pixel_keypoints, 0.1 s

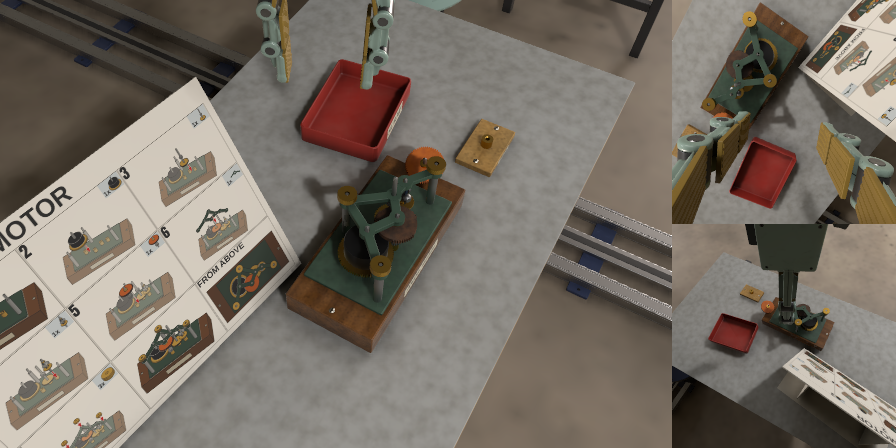R -11 -181 775, -2 57 82, -100 -9 4, 80. Camera 834, 0 -58 -81

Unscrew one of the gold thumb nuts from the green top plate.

R504178543546310539459305536
